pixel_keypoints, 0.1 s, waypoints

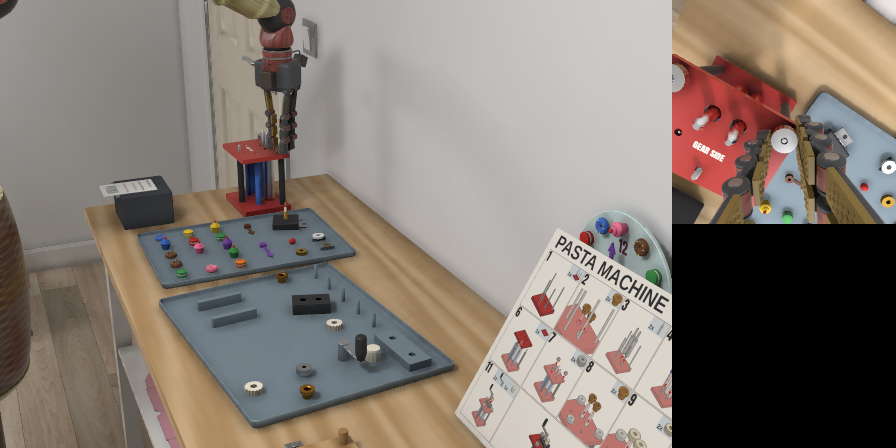R -122 -181 2032, 1 93 37, 84 19 -50, 22. Base. Camera 745, -1 -93 -37

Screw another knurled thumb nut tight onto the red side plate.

R442296500434374502453380499 B500500500
